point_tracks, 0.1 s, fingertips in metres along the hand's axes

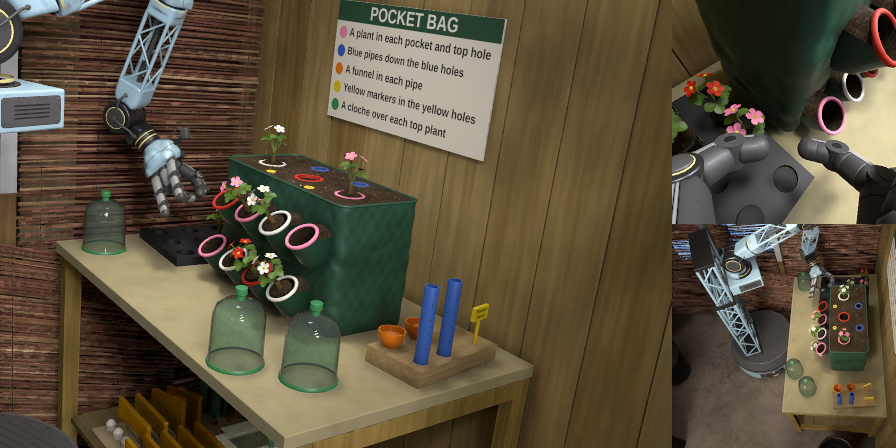R -344 -64 2015, 67 74 -2, -27 22 -94, 27, tips 0 -26 158, 30 124 157, 0 24 160, -30 123 158. Camera 682, 11 -96 -27
0: (165.3, 161.4, 2.017)
1: (201.2, 195.5, 2.037)
2: (193.2, 198.9, 1.993)
3 thumb: (0.000, -0.026, 0.158)
4 index: (0.030, 0.124, 0.157)
5 middle: (0.000, 0.024, 0.160)
6 ring: (-0.030, 0.123, 0.158)

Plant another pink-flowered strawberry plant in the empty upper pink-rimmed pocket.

0: (168.3, 161.8, 2.068)
1: (204.4, 193.8, 2.081)
2: (195.7, 197.1, 2.037)
6 ring: (-0.030, 0.126, 0.156)
